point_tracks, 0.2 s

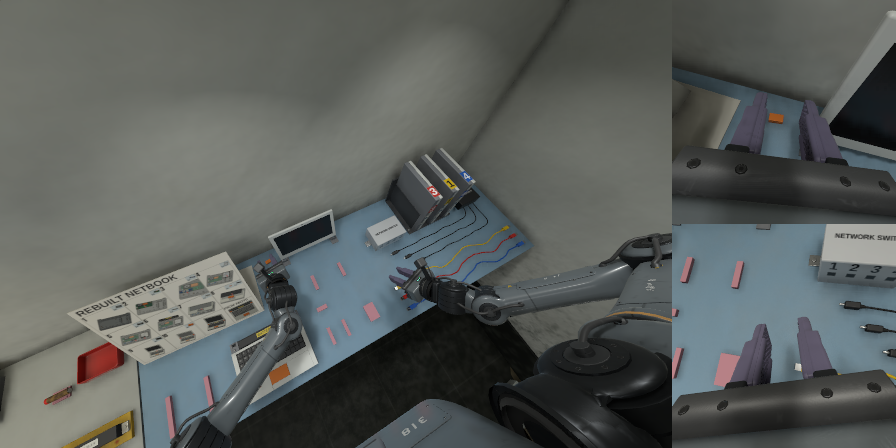R 209 175 769, -47 -8 88, 71 -63 32, 30. L -256 138 824, -48 -39 79, 83 -49 26, 36. Base. Camera 901, 0 -46 -89
0: (424.6, 285.5, 0.663)
1: (391.3, 279.2, 0.761)
2: (400.5, 269.0, 0.777)
10: (274.1, 279.8, 0.730)
11: (272.4, 256.6, 0.832)
12: (258.5, 264.7, 0.817)
base: (0.000, 0.000, 0.000)

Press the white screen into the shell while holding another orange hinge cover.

0: (424.5, 285.6, 0.663)
1: (391.3, 279.4, 0.761)
2: (400.4, 269.2, 0.777)
10: (271.3, 274.7, 0.758)
11: (269.8, 252.4, 0.858)
12: (256.3, 260.1, 0.844)
